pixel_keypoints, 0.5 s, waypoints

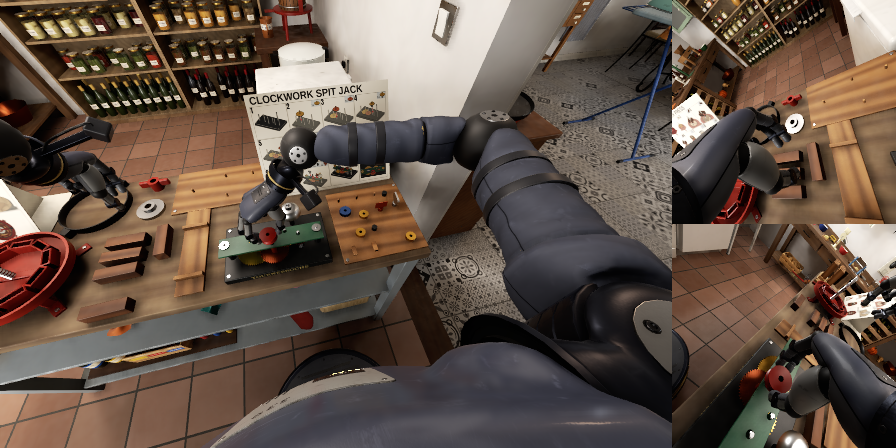R -159 22 541, -3 59 81, -92 31 -26, 32, tips 15 22 124, 24 69 125, 6 70 125, -10 43 56, -22 42 51. L -449 -55 478, 0 57 82, 55 69 -48, 37, tips 15 -21 124, 23 -73 125, 6 -73 125, -10 -41 66, -21 -39 59. Base. Camera 1403, 0 -58 -82

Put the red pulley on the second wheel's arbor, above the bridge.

R418462515440511506424518514t501515496i499492498m500492498r500499500l500500500 L224385500283474497279445503t500500500i500500500m500500500r500500500l500500500 B500500500
